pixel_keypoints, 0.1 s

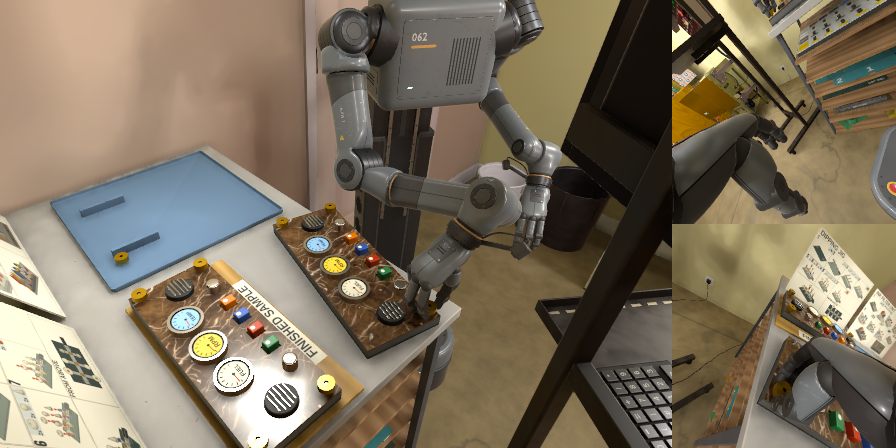R 172 152 811, -2 80 60, -89 26 -37, 18, tips 16 27 123, 25 61 125, 6 62 125, -14 43 57. L 513 26 1231, -2 80 60, 27 -57 77, 80, tips 17 2 123, 28 -94 124, 6 -95 125, -17 -96 121. Base. Camera 1533, 1 -80 -60

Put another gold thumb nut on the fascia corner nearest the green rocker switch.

R602545496602613498583624495t500499500i500501500m500501500r500500500 L693459500680496502682530497t500500500m500501500r500500500 B500500500
